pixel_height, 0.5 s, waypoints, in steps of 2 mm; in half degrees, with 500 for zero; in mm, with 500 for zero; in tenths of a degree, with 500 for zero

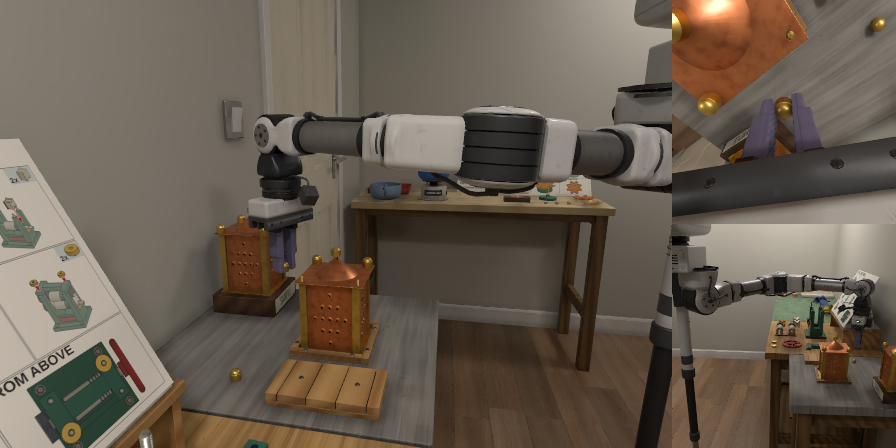R -96 244 745, 0 100 0, -62 0 -78, 17. Base. Camera 1188, 0 23 97, 100 2 0

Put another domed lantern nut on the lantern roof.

R288259478501383499483 B500500500
